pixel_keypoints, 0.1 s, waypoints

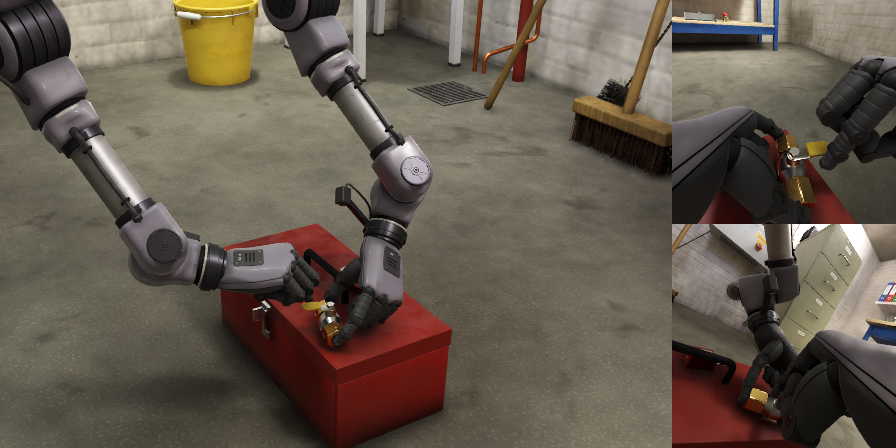R -43 106 1191, 57 64 52, 82 -52 -25, 0, tips 21 44 81, 20 47 125, 5 43 74, -11 40 66, -27 37 59. L -1 144 1206, -60 77 20, -33 -47 82, 49, tips 14 -2 125, 24 -90 126, 5 -43 70, -11 -40 62, -27 -38 56. Base. Camera 838, 1 -89 -45

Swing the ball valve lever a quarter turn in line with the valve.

R418533501463617501474606501t500500500i500501500m500500499r500500500l500500501 L544559506489637501500669510t504457494i497540493m500500497r500500497l500500498 B500499500
